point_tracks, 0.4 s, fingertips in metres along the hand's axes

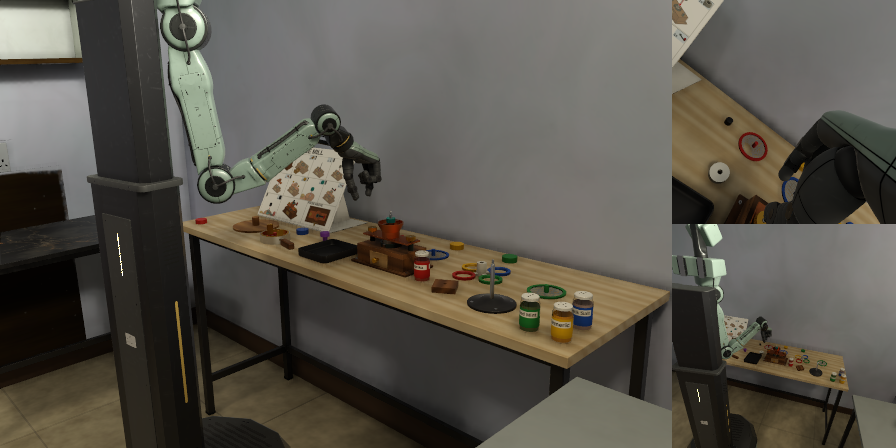R 76 -94 1830, 10 96 26, 76 -24 60, 16, tips 19 32 149, 20 81 150, 8 52 89, -13 48 80. Base. Camera 1391, -3 -97 -25
0: (357.0, 151.0, 1.799)
1: (356.4, 192.6, 1.819)
2: (365.3, 190.0, 1.841)
3 thumb: (0.019, 0.032, 0.149)
4 index: (0.020, 0.081, 0.150)
5 middle: (0.008, 0.052, 0.089)
6 ring: (-0.013, 0.048, 0.080)
base: (0.000, 0.000, 0.000)

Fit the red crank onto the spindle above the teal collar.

0: (332.2, 154.0, 1.873)
1: (333.9, 194.0, 1.890)
2: (341.6, 191.0, 1.916)
3 thumb: (0.019, 0.031, 0.149)
5 middle: (0.007, 0.052, 0.090)
